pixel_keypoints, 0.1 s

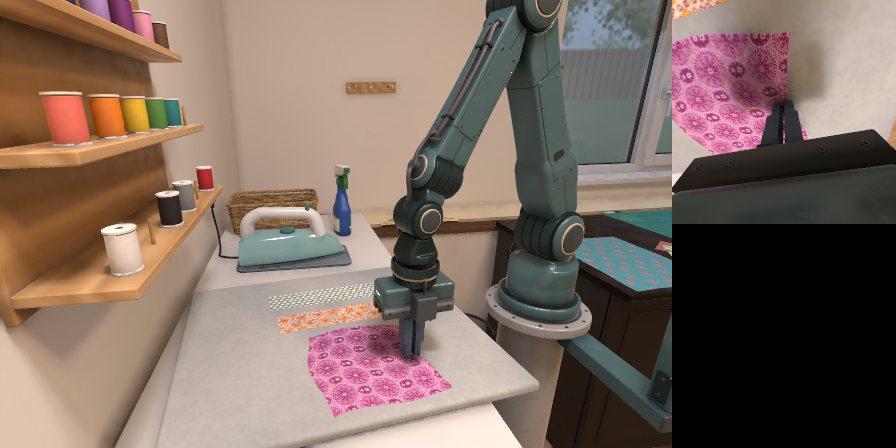R 118 197 575, 2 95 31, 97 -9 22, 5. Camera 400, -2 -95 -31

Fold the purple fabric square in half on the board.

R575585501566687502577685500
